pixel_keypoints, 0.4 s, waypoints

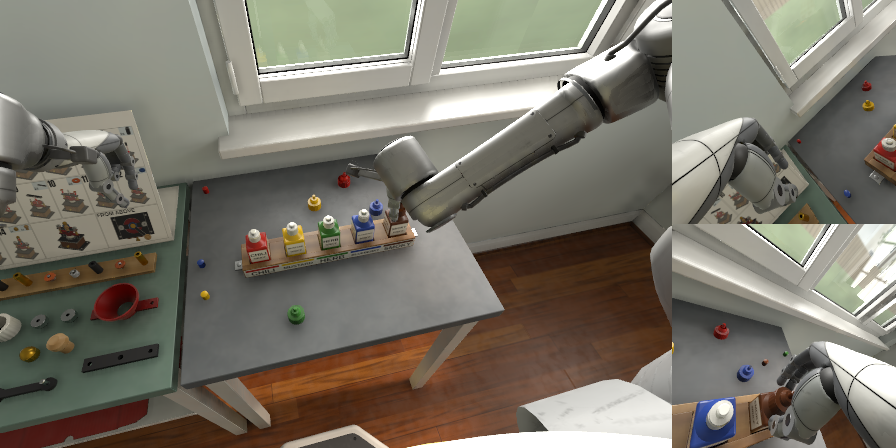R 137 -39 730, 0 63 78, 44 -70 57, 42, tips 14 22 134, 26 79 135, 7 80 135, -11 44 70. L -358 -56 565, 0 63 78, 2 78 -63, 13, tips 15 -30 134, 16 -71 135, 7 -47 80, -11 -44 71. Base. Head -13 51. Camera 656, 0 -63 -78

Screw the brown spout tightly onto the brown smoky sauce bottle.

R570410500568484503554461497t500500500i500501500m500501500r500500501 L252361498288461496296438501t500500500i501501500m500500500r500500499 B500500500
